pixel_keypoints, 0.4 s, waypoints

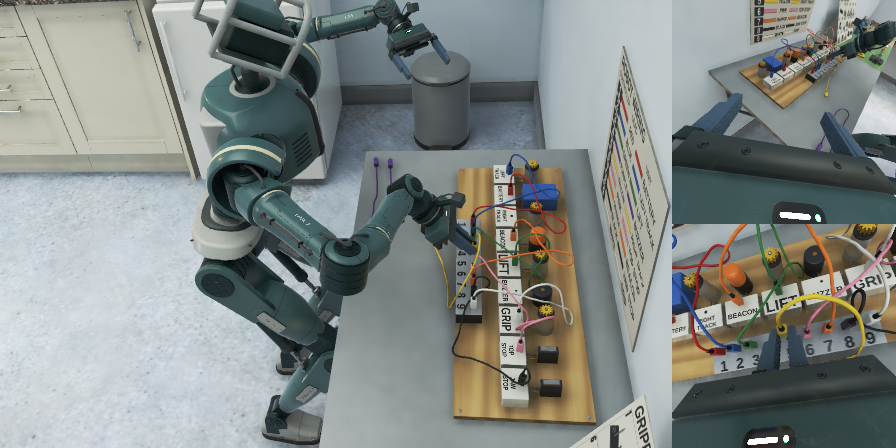R 297 48 1674, 73 56 40, -14 69 -71, 12. L 240 -416 1999, 47 80 -37, -88 39 -29, 110. Base. Camera 1293, -11 -73 -67

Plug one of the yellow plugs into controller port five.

R595495508631535505631544510 L566217501569276500610252500 B500500500
